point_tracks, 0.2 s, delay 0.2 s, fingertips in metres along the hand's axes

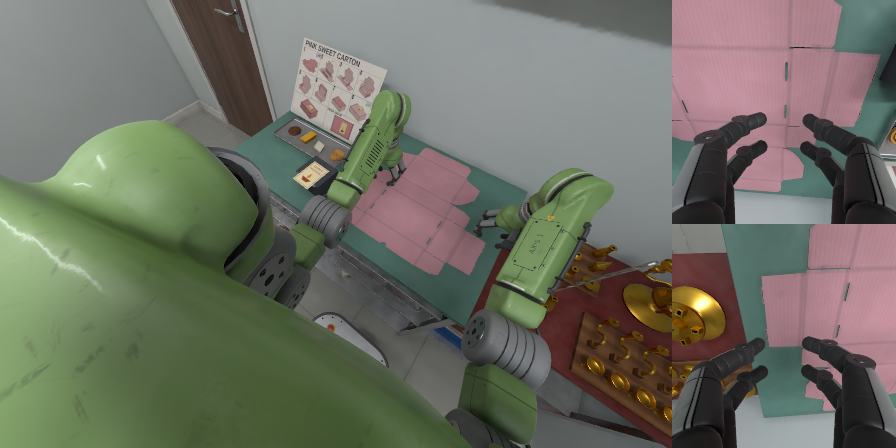R 452 32 647, 7 34 94, -78 -57 26, 41, tips 18 -28 146, 18 28 146, -18 28 146, -18 -28 147. L 165 -165 760, 14 42 90, -78 -51 36, 40, tips 18 28 146, 18 -27 147, -18 -27 147, -18 28 147. Base. Camera 1507, 0 -49 -87
0: (521.2, 219.0, 0.534)
1: (501.8, 240.1, 0.639)
2: (481.6, 228.0, 0.655)
3 thumb: (0.018, -0.028, 0.146)
4 index: (0.018, 0.028, 0.146)
5 middle: (-0.018, 0.028, 0.146)
6 ring: (-0.018, -0.028, 0.147)
10: (386.0, 149.1, 0.652)
11: (376.4, 170.6, 0.771)
12: (391.4, 178.2, 0.749)
13 thumb: (0.018, 0.028, 0.146)
14 index: (0.018, -0.027, 0.147)
15 middle: (-0.018, -0.027, 0.147)
16 ring: (-0.018, 0.028, 0.147)
base: (0.000, 0.000, 0.000)

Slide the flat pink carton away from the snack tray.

0: (501.6, 199.1, 0.613)
1: (484.5, 220.0, 0.721)
2: (467.5, 209.4, 0.733)
3 thumb: (0.018, -0.028, 0.147)
4 index: (0.018, 0.028, 0.147)
5 middle: (-0.018, 0.028, 0.147)
10: (379.2, 138.0, 0.735)
11: (372.3, 160.4, 0.851)
12: (385.9, 166.4, 0.828)
13 thumb: (0.018, 0.028, 0.147)
14 index: (0.018, -0.028, 0.147)
15 middle: (-0.018, -0.028, 0.147)
